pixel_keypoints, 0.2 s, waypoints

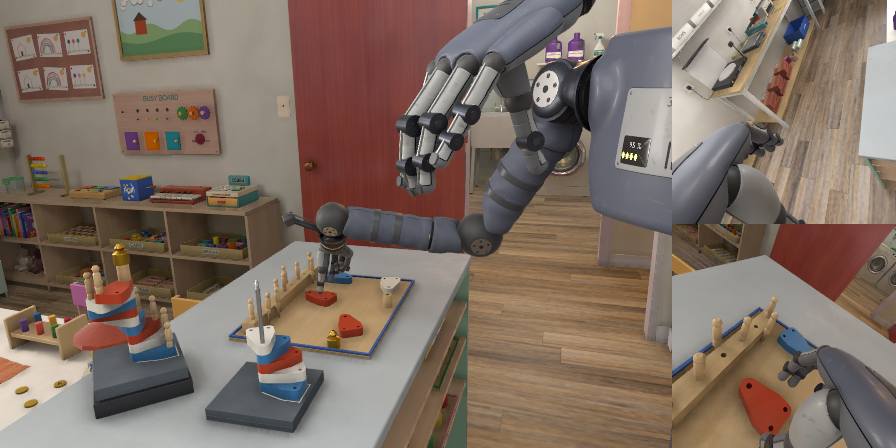R -29 142 1304, -15 94 30, 21 -27 94, 61, tips 15 9 124, 23 85 126, 6 86 126, -10 40 66, -21 39 60. L 113 -46 429, 5 96 26, 94 -13 30, 96, tips 15 12 123, 21 -106 124, 4 -106 125, -13 -107 122, -28 -104 102. Base. Camera 541, -5 -96 -26

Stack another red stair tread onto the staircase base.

R496519495483593503494577495t500500500i500500500m500499500l500500500 L640177500
